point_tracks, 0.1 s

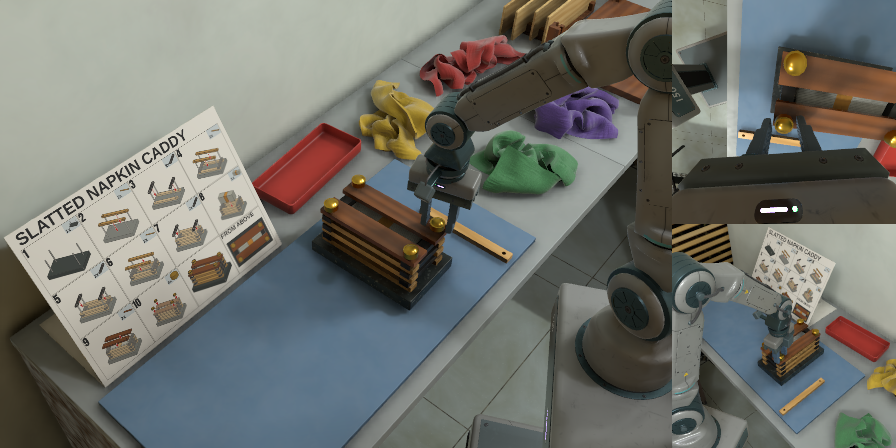R 178 -5 1303, -1 68 73, -91 -32 28, 35. Base. Camera 1091, 0 -68 -73
0: (444.8, 169.8, 1.215)
1: (451.9, 225.2, 1.295)
2: (422.1, 215.3, 1.311)
base: (0.000, 0.000, 0.000)

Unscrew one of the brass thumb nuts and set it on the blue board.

0: (445.4, 169.7, 1.215)
1: (448.1, 229.8, 1.287)
2: (427.0, 211.2, 1.317)
